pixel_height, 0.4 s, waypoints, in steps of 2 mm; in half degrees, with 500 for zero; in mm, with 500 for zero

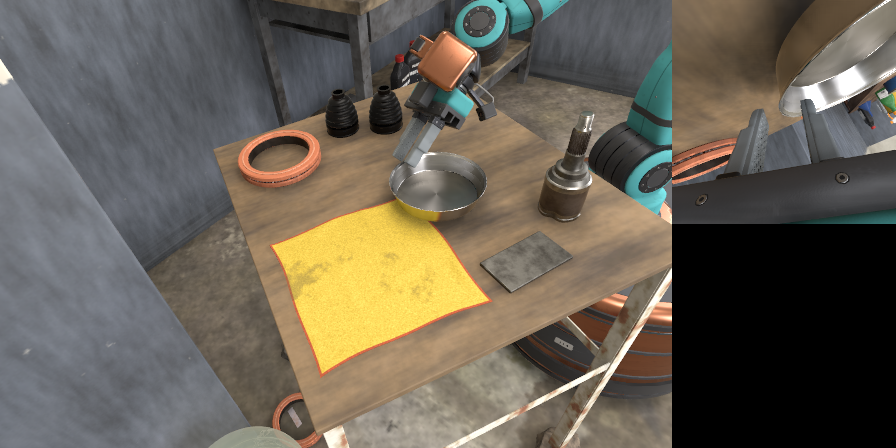R 61 436 605, -60 64 -48, 42 -26 -87, 32. Camera 1297, -9 69 72, 99 13 0

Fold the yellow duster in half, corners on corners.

R407165422
